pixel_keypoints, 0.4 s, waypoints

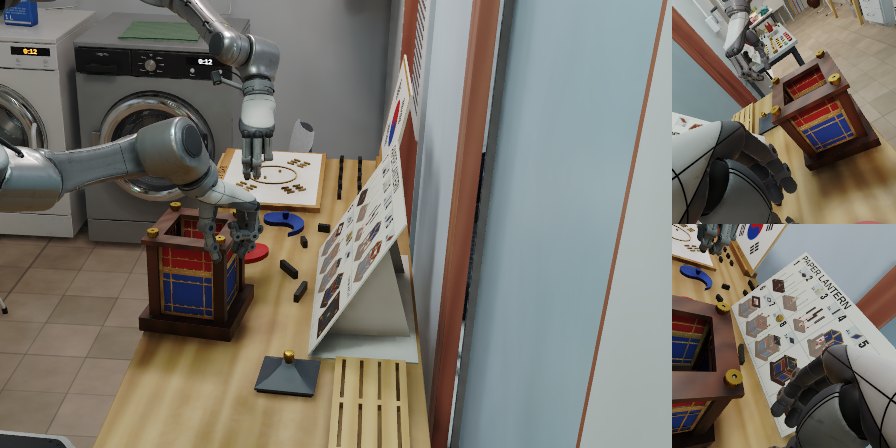R -178 43 1435, -6 91 41, 77 -22 60, 27, tips 15 29 135, 26 72 135, 6 72 135, -11 43 71. L -172 -112 1776, -4 91 41, -13 -41 90, 27, tips 15 -29 134, 25 -72 135, 7 -72 135, -11 -43 71. Base. Camera 842, 4 -91 -41

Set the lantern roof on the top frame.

R427502491413604498438601486t500500500i501501500m500500500r500500500 L415332500415410502416424499t500499499i501499500m500499500r499500500 B499500500
